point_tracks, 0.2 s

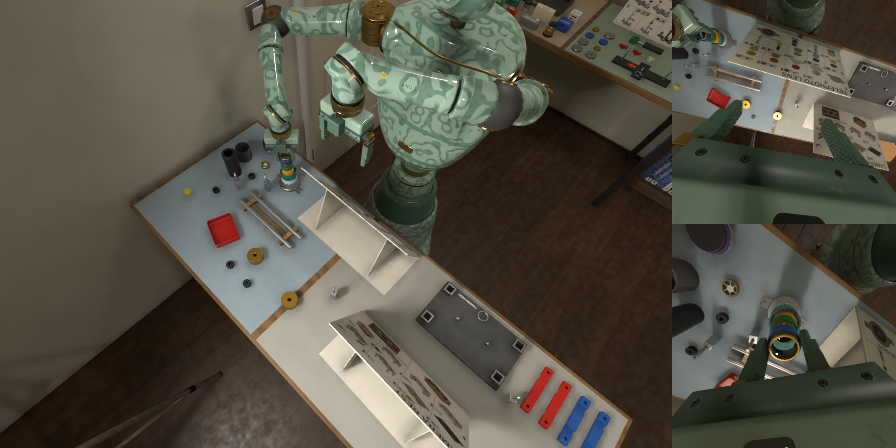R -179 -236 1279, -1 49 87, 100 0 1, 43. L 21 -180 841, -2 48 87, 75 58 -31, 110. Base. Camera 1941, 2 -49 -87
0: (280.4, 132.5, 1.174)
1: (275.6, 156.4, 1.279)
2: (293.4, 156.4, 1.279)
10: (346.3, 106.1, 0.736)
11: (365.7, 160.5, 0.821)
12: (323.1, 131.6, 0.861)
base: (0.000, 0.000, 0.000)

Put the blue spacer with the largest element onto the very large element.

0: (280.8, 134.0, 1.181)
1: (276.9, 157.6, 1.286)
2: (293.0, 157.6, 1.286)
10: (346.4, 106.2, 0.736)
11: (365.7, 160.5, 0.821)
12: (323.2, 131.6, 0.861)
